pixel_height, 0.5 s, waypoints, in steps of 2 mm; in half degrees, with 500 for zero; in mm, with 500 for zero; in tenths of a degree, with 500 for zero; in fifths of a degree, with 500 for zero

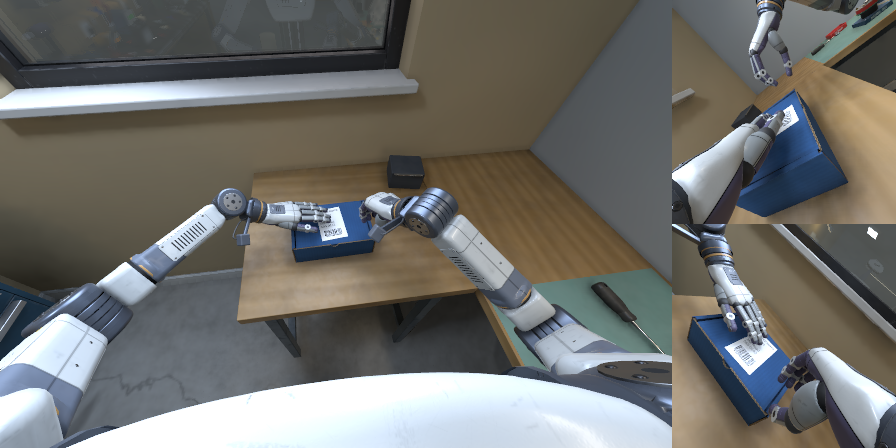R 94 507 390, -8 99 13, -49 -15 86, 32, tips 16 23 125, 21 71 125, 4 71 125, -13 71 122, -27 73 110. L -108 588 419, 27 96 7, -93 28 -25, 25, tips 55 -104 74, 27 -143 97, 3 -144 111, -17 -144 99, -40 -122 87. Base. Head -7 52. Camera 1501, 0 79 61, 100 0 0

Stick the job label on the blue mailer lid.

R411213516505472504499t500500500i500500500m500500500r500499500l500500500 L301244446500500500504i500500500m501491492r499498498l501502501 B500500500
